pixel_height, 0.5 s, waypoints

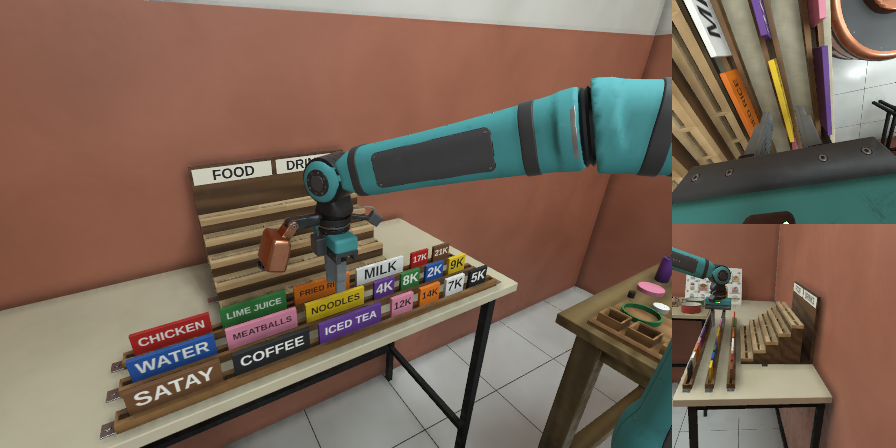R -10 384 582, 0 100 0, 45 -1 -90, 32. Base. Camera 463, -1 40 92, 100 2 0

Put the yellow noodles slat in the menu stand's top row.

R334298034501499501500 B500500500
